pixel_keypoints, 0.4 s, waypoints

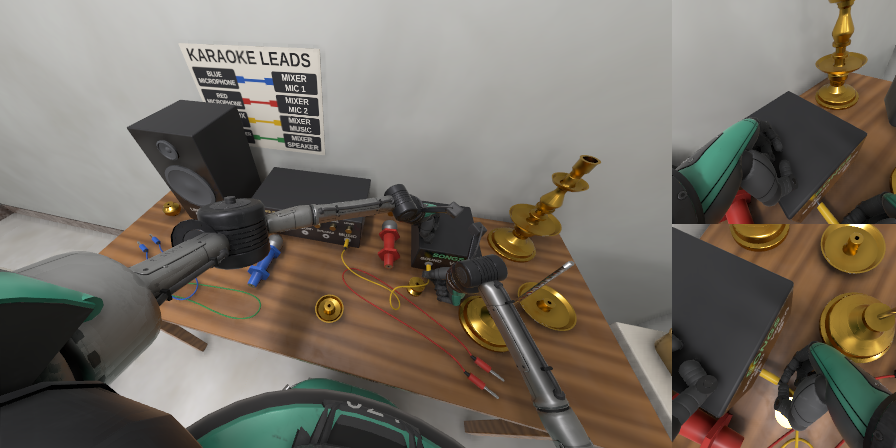R 252 152 622, -51 15 85, 79 48 39, 0, tips 18 37 106, 19 53 109, 6 44 66, -10 42 59, -22 40 54. L 275 35 640, 35 75 56, -54 65 -54, 6, tips 20 -33 101, 18 -65 103, 6 -44 71, -10 -41 63, -22 -39 57. Base. Head 14 45. Camera 593, -1 -67 -74

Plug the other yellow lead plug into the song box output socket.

R633583505586577501592582507t500496500i499508499m500499508r500499507l500499504 L586477530589532522593520529t497506505i499498504m500500500r500500500l500500500
